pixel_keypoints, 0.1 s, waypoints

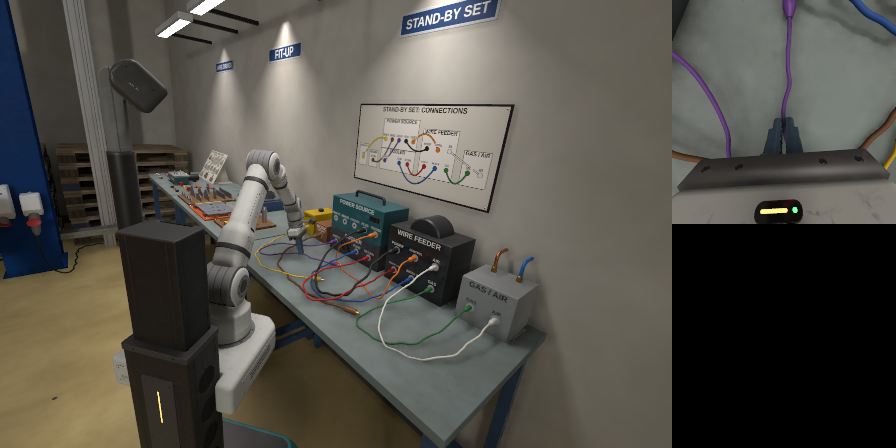R -165 128 1438, 14 96 26, -23 28 -93, 5. Base. Camera 616, 7 -95 -31

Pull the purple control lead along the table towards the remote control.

R449500519454536513453537523 B500500500
